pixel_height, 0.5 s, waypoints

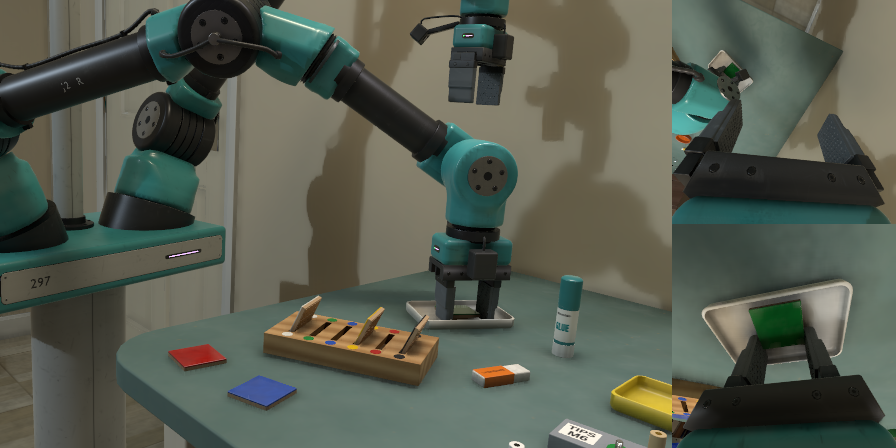R 190 262 823, 0 100 1, 98 0 21, 48. L 219 -28 1023, 0 100 0, 58 0 81, 94. Camera 280, 1 18 98, 100 -6 0

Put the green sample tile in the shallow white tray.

R464311016500500500515 L474095308
